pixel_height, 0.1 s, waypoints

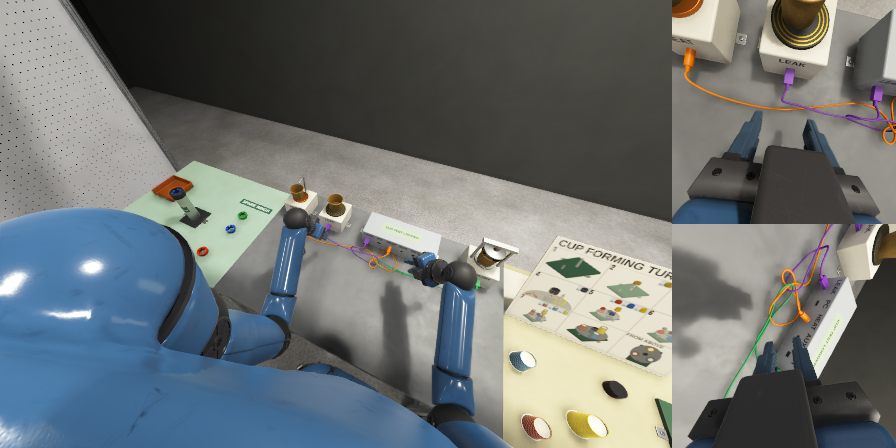R 261 698 378, -22 80 56, -36 -60 71, 26. L -73 712 527, 20 88 43, 90 0 -43, 60. Base. Camera 815, 0 78 63, 100 0 0

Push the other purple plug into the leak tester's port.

done
